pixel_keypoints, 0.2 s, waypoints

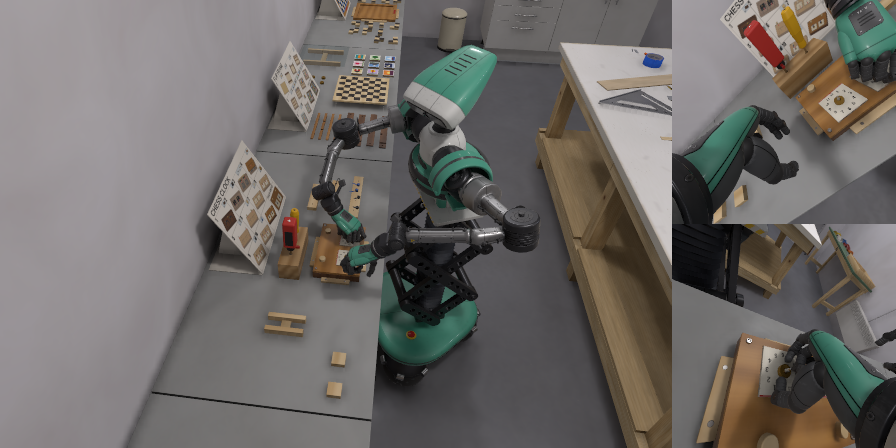R 52 57 1780, -2 74 68, 88 34 -34, 14, tips 17 26 107, 17 67 108, 6 44 74, -10 40 66, -21 39 59. L 74 149 1548, -1 73 68, 97 18 -18, 44, tips 15 -17 124, 24 -77 125, 7 -77 125, -10 -40 66, -21 -39 59. Base. Camera 2155, 1 -73 -68

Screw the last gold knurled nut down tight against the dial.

R516485499510523496517523503t500501500i500499500m500500500r500500500l500499501 L524529500531572501514567499t500499500i500501500r500500500l500500500
